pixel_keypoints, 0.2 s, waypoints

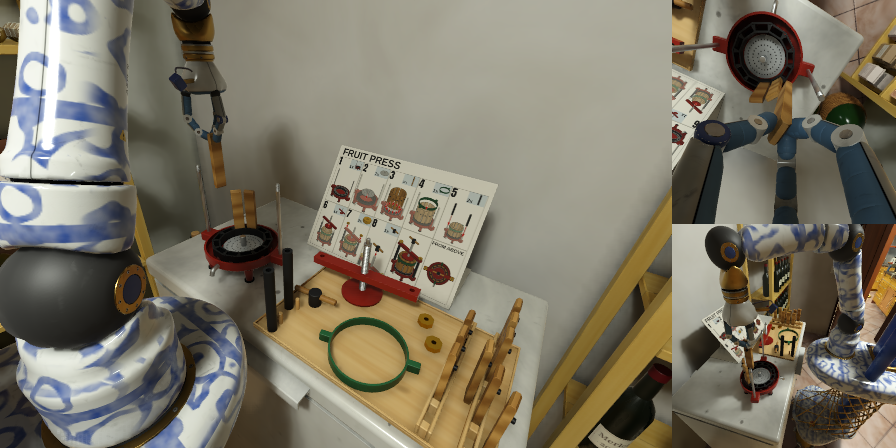R -279 -200 704, -1 88 47, -78 -31 54, 7, tips 0 -15 146, 6 7 143, -6 7 143. Base. Camera 514, 5 -86 -50

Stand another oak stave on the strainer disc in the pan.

R370319540383402541378399535t500514492i490491492m510491492
